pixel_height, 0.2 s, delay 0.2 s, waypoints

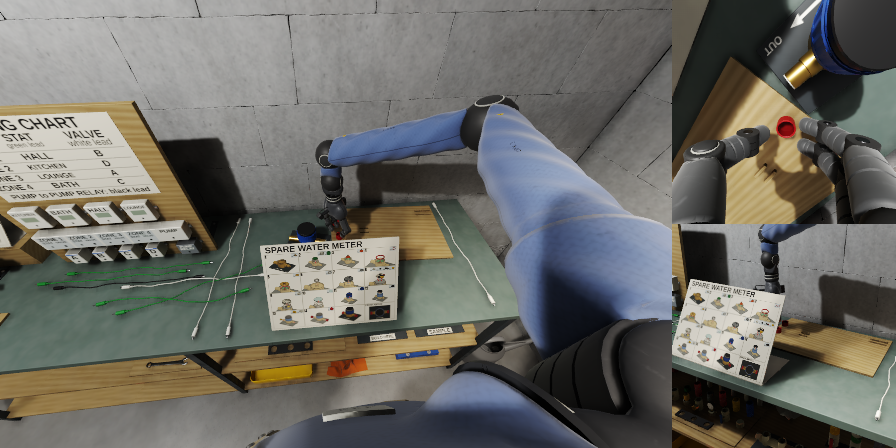R 8 757 689, 9 100 4, -61 2 79, 36, tips 0 -30 177, 15 29 178, -15 29 179. Base. Head -16 46. Camera 826, 0 72 69, 100 0 0

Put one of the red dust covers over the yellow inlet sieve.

R337233039501498500501t500500500i500500500m500500500 B500500500 E501500
